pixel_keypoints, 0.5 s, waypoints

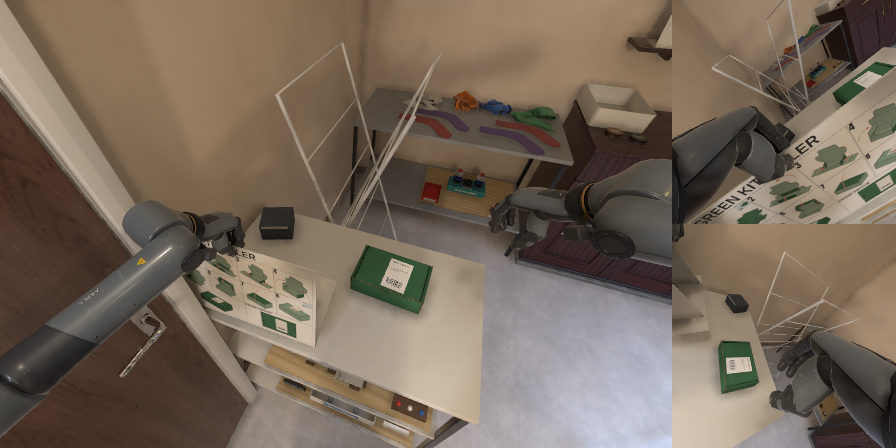R 336 21 580, -2 65 76, -39 -70 60, 31, tips 17 23 123, 26 70 125, 6 71 125, -15 71 121. L -237 58 697, 4 64 76, -37 72 -59, 0, tips 17 -39 123, 24 -52 124, 6 -53 124, -13 -53 120. Base. Head 0 46. Camera 1676, 0 -70 -72

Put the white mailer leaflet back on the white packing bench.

R704447501681531498660499504t500500500i500500500m500500500r500500500 L383500536398553531403543531t505473487i498520489m500508496r500502499 B500500500
